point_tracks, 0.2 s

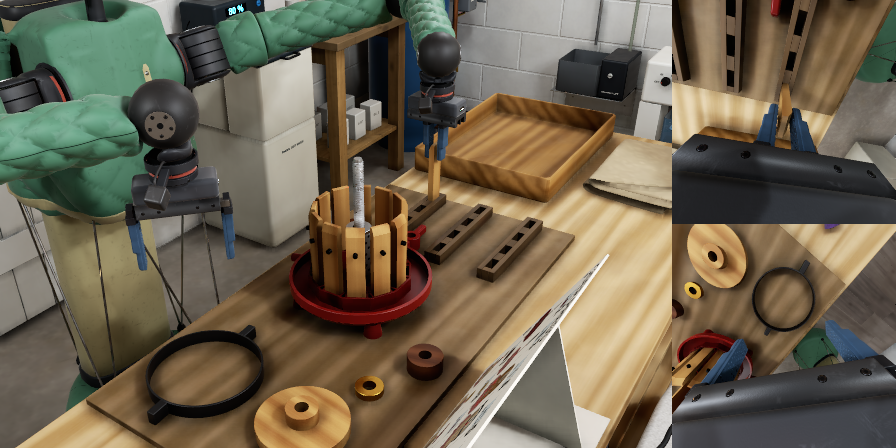R -210 42 1028, 4 87 49, -98 12 -15, 110. L 208 -150 1534, 3 87 49, -81 -26 52, 18. Camera 1629, -3 -87 -49
0: (173.1, 175.9, 0.969)
1: (231.8, 247.2, 1.037)
2: (138.1, 259.3, 1.018)
10: (436.0, 96.7, 1.475)
11: (426.1, 149.6, 1.544)
12: (442.1, 153.4, 1.524)

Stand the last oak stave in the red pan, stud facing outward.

0: (172.8, 176.0, 0.969)
1: (231.6, 247.1, 1.037)
2: (137.9, 259.3, 1.018)
10: (435.9, 96.6, 1.475)
11: (429.8, 150.4, 1.539)
12: (438.3, 152.4, 1.529)
